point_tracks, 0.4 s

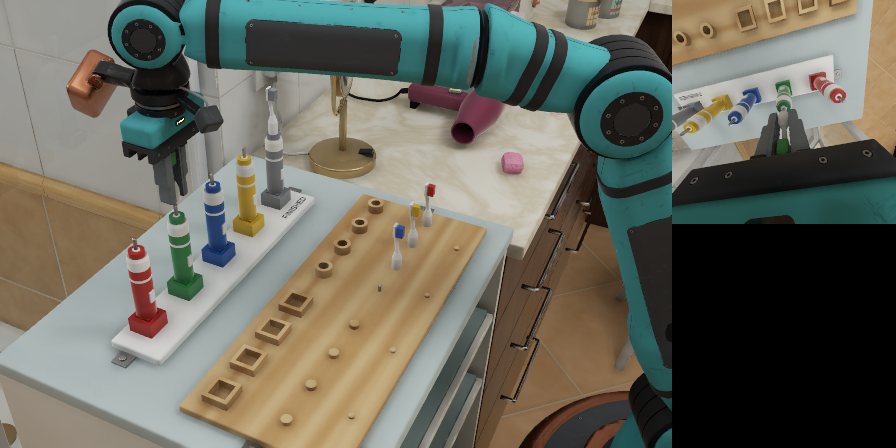R -212 -44 1031, -1 81 58, -45 52 -73, 14. Camera 735, 1 -82 -58
0: (161.6, 105.9, 0.961)
1: (180.0, 182.7, 1.044)
2: (164.5, 195.3, 1.019)

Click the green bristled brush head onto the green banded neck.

0: (161.6, 111.9, 0.967)
1: (176.9, 190.4, 1.044)
2: (167.7, 197.9, 1.029)
